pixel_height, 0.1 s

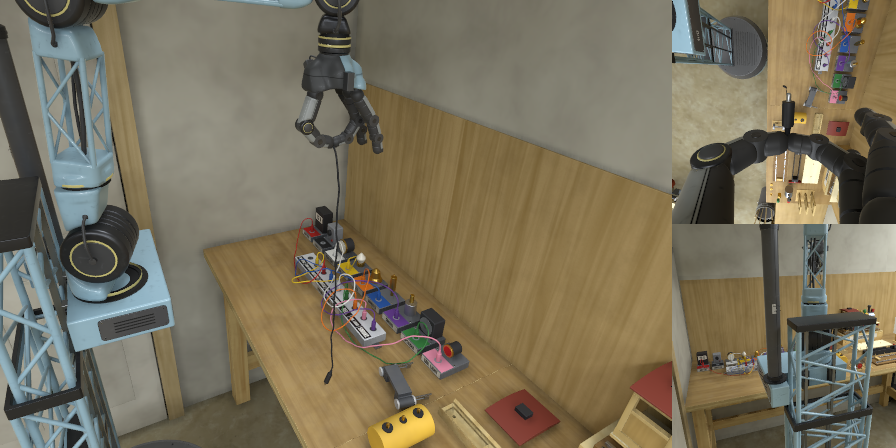R 2 285 860, 0 100 0, 87 0 49, 0, tips 0 -7 158, 30 94 176, 0 12 160, -30 95 176. Base. Camera 973, 2 47 88, 100 -5 0

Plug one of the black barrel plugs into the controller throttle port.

R329148680500500500501t500523481i500501500m500464471r500500500
